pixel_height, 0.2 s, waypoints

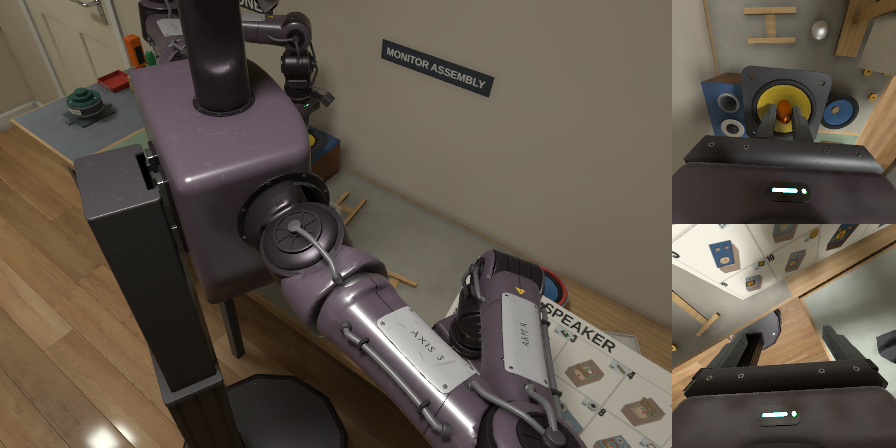R 222 787 396, 0 100 0, 46 0 -89, 110. L -80 754 1061, 0 100 0, -61 0 -80, 21. Base. Camera 979, 1 71 70, 100 -2 0

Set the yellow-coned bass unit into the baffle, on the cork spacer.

R452378193500500500500 L288133226500499500490 B500500500
